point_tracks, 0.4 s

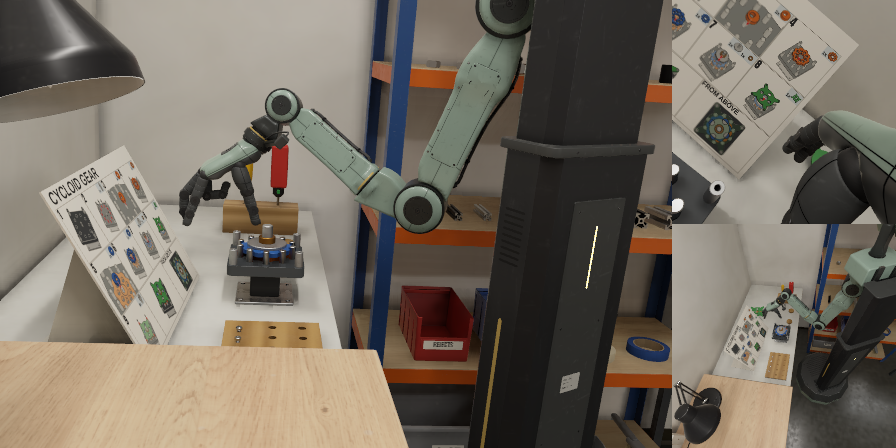R -236 -13 1406, -6 97 25, -98 -1 -17, 115, tips 20 -13 147, 31 126 149, 8 125 150, -14 48 80. Base. Camera 487, 7 -96 -26
0: (221.5, 159.2, 1.376)
1: (253.5, 217.1, 1.418)
2: (187.2, 216.1, 1.394)
3: (0.020, -0.013, 0.147)
4: (0.031, 0.126, 0.149)
5: (0.008, 0.125, 0.150)
6: (-0.014, 0.048, 0.080)
base: (0.000, 0.000, 0.000)

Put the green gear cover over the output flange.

0: (189.7, 162.8, 1.433)
1: (220.9, 218.2, 1.478)
2: (156.6, 217.7, 1.448)
